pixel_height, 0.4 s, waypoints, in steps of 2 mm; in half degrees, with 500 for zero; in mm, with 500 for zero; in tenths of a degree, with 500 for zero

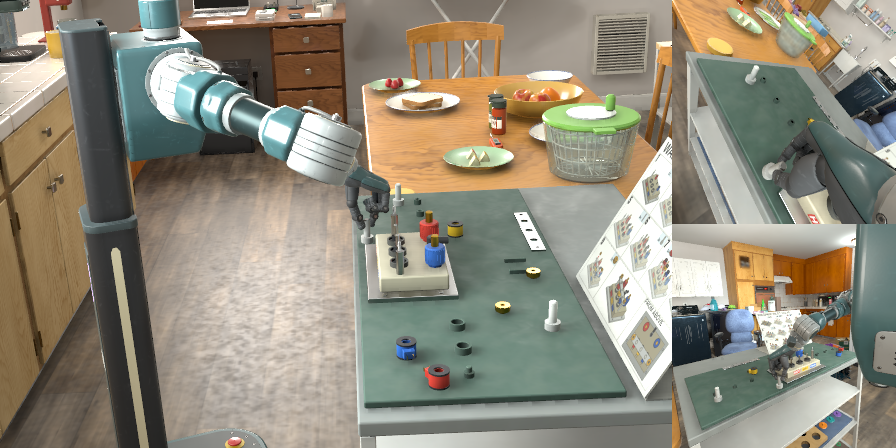R 27 690 1773, 0 100 1, 87 0 49, 1, tips 15 34 124, 16 57 125, 6 44 73, -10 40 65, -21 39 59. Base. Camera 1548, -2 36 93, 100 5 0

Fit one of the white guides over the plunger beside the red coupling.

R366206444500500500499t502517494i503483493m500500496r500500496l501500496 B500500500
